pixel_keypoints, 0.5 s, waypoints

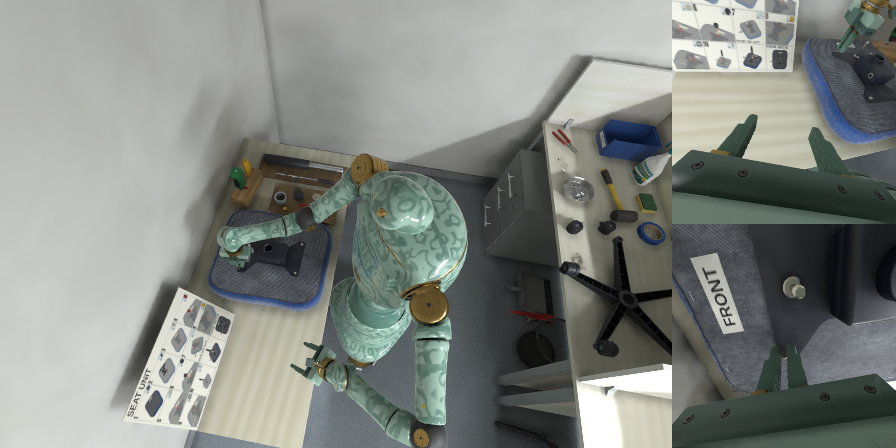R -391 161 1505, -6 54 84, 99 11 0, 9. L -119 450 1264, -70 -5 72, 50 -75 43, 72. Base. Camera 1517, 4 -47 -88

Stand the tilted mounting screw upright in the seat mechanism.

R402552484401558492405557495 L488712500
